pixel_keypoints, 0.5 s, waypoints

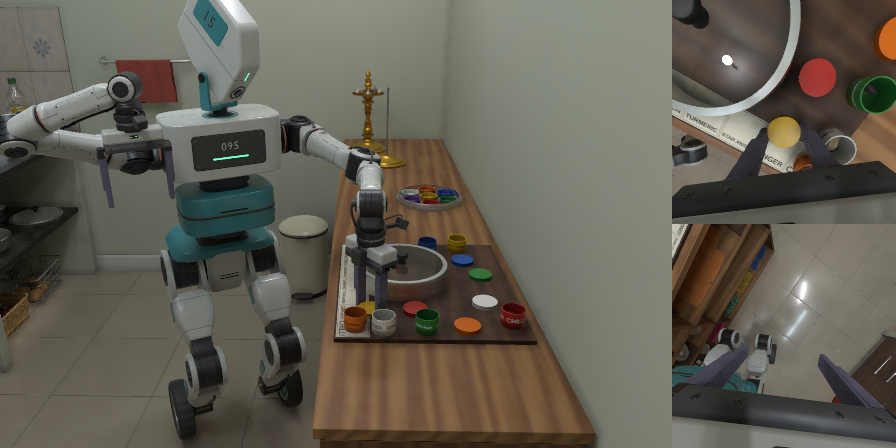R -461 -63 1394, 1 92 38, -91 17 -38, 128. L 80 194 1379, 1 92 38, 60 30 -74, 58. Base. Camera 1491, -1 -92 -38

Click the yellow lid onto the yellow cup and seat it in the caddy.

L533539495543618498524601492 B500500500
